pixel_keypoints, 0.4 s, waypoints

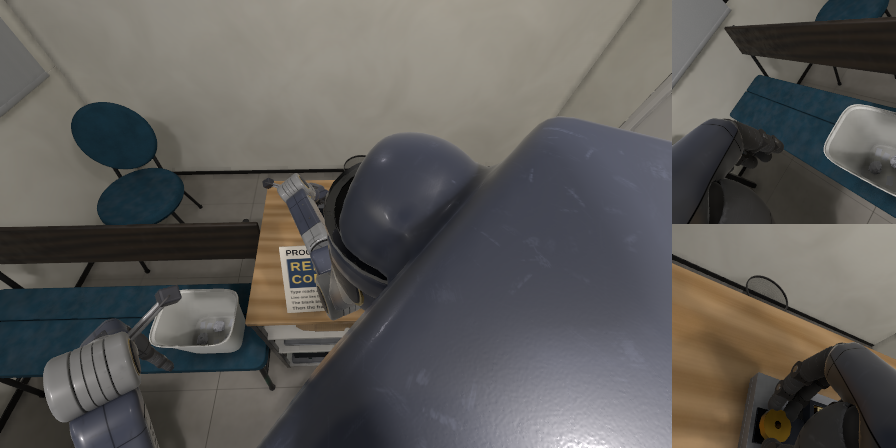R -83 -56 941, -1 59 81, 36 -75 55, 20, tips 14 29 124, 24 64 125, 6 64 125, -10 43 56, -22 42 51. L -353 230 502, 0 59 81, 88 38 -28, 96, tips 15 12 123, 21 -106 124, 4 -106 125, -13 -107 122, -28 -104 102. Base. Head -62 54. Camera 772, 0 -59 -81

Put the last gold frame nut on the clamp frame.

R473438499472476509478472491t501511497i499495499m500495498r500500500l501500501 L264658501331709501288661501 B500500500 E501500
